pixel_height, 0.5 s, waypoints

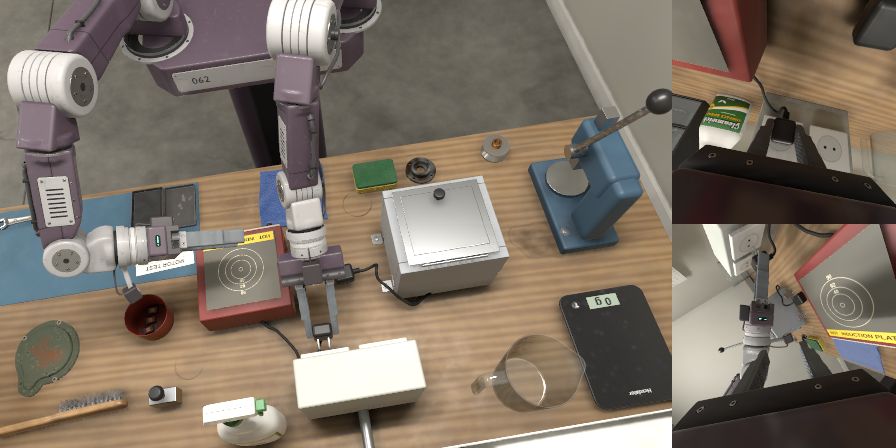R -222 806 384, 90 36 23, -42 86 29, 52. L -71 909 249, 11 65 -75, 99 1 15, 35. Camera 1016, -4 89 45, 100 5 0

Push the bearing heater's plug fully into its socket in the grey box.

R233237210 L322332107499500499490
